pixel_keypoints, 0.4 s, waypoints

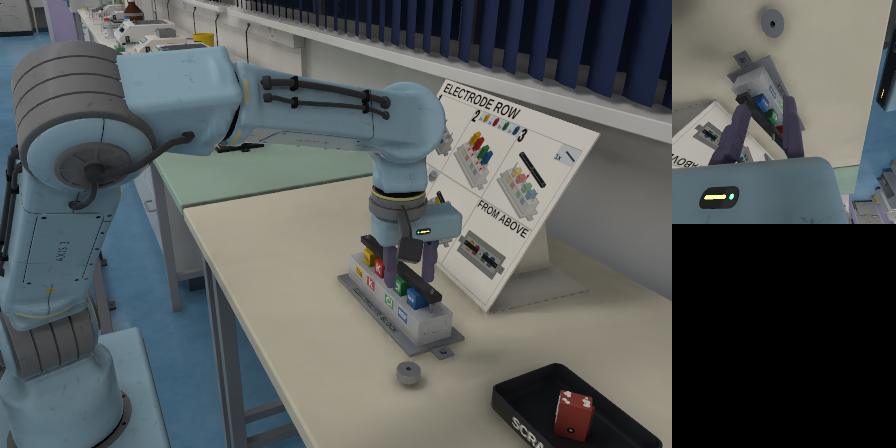R 74 66 710, 1 91 42, -97 11 -23, 39. Base. Camera 484, -1 -90 -43

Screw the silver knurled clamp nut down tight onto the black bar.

R562522451581651452534658458 B500500500
